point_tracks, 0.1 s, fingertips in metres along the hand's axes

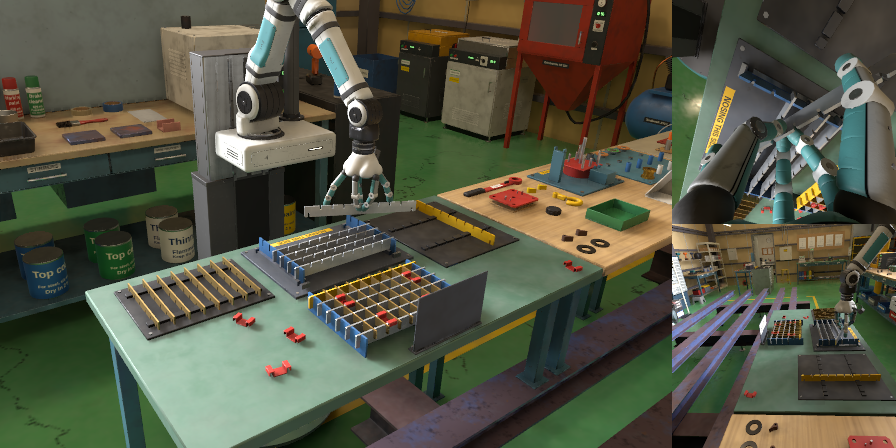R 68 -52 1565, -2 92 39, 20 39 -90, 2, tips 0 -8 146, 89 -29 145, 6 7 148, -6 7 147, -89 -29 145. Base. Camera 703, 3 -91 -41
0: (361.9, 161.4, 1.518)
1: (359.1, 202.5, 1.575)
2: (361.1, 205.4, 1.555)
3 thumb: (0.000, -0.008, 0.146)
4 index: (0.089, -0.029, 0.145)
5 middle: (0.006, 0.007, 0.148)
6 ring: (-0.006, 0.007, 0.147)
7 little: (-0.089, -0.029, 0.145)
base: (0.000, 0.000, 0.000)

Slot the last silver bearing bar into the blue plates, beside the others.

0: (345.8, 164.2, 1.502)
1: (343.2, 205.8, 1.558)
2: (345.9, 208.4, 1.540)
3 thumb: (0.000, 0.001, 0.141)
4 index: (0.090, -0.030, 0.145)
5 middle: (-0.002, -0.003, 0.140)
6 ring: (0.002, -0.002, 0.140)
